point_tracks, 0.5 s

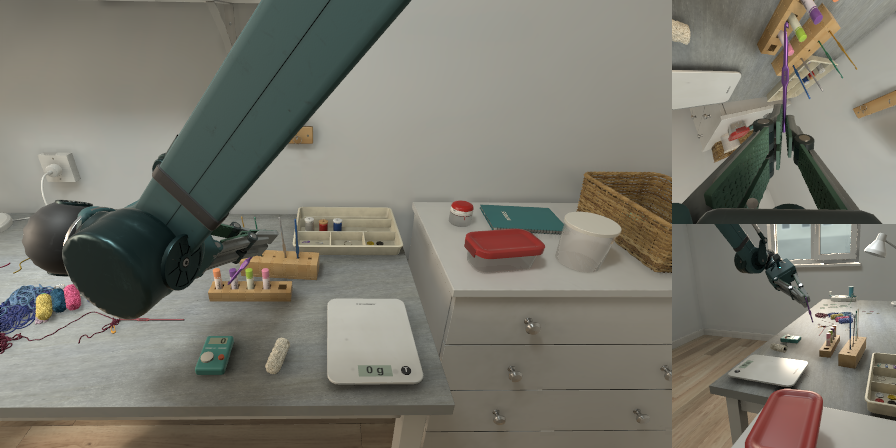R -142 29 677, 53 4 85, -57 -72 39, 5. Camera 560, 1 -88 -48
0: (203.1, 238.0, 0.575)
1: (260.8, 243.5, 0.672)
2: (254.3, 233.7, 0.681)

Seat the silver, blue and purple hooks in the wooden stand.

0: (266.8, 225.6, 0.645)
1: (300.5, 207.5, 0.749)
2: (291.9, 204.0, 0.753)
